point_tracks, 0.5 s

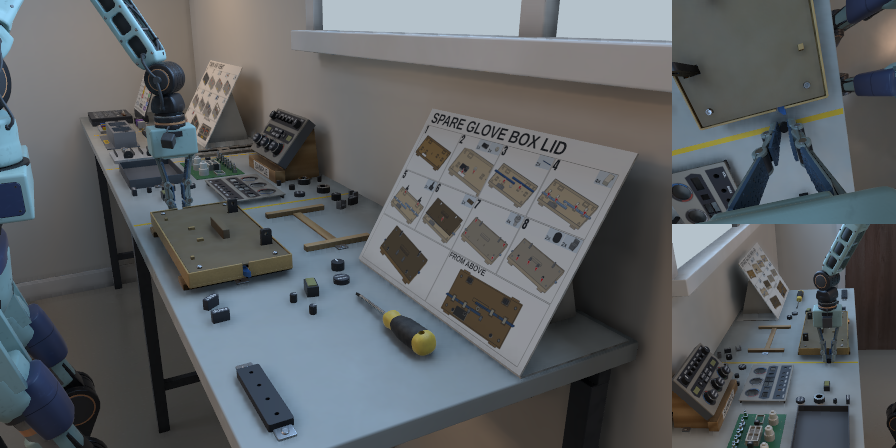R -347 -36 1312, 2 94 33, -90 16 -41, 14. Base. Camera 422, -1 -94 -33
0: (172.6, 153.7, 1.272)
1: (186.4, 205.6, 1.319)
2: (170.8, 207.9, 1.305)
base: (0.000, 0.000, 0.000)

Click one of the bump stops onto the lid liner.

0: (171.6, 145.7, 1.265)
1: (182.2, 198.6, 1.310)
2: (173.1, 199.9, 1.301)
